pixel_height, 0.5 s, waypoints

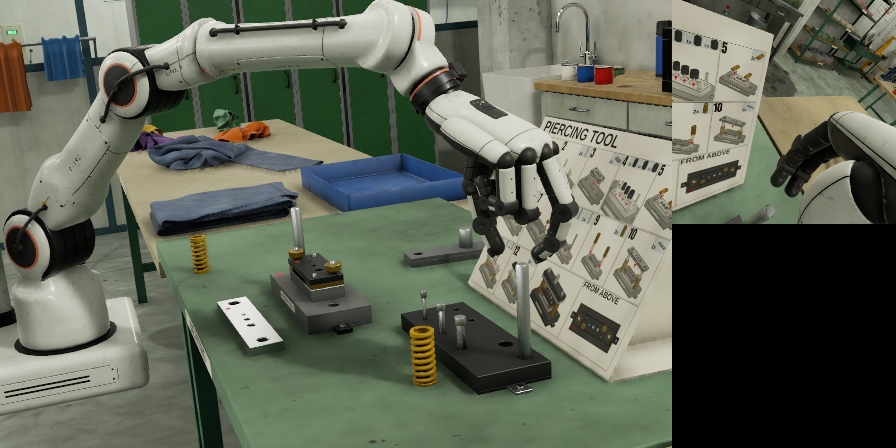R 197 295 1016, 5 100 -3, 79 -6 -62, 42, tips 21 35 176, 34 98 178, 9 98 178, -14 57 94, -31 55 84. Base. Camera 469, -2 24 97, 100 9 0

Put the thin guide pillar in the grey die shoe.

R519241173499500499500t500501500i499500500m500500500r500500499l501500499 B500500500
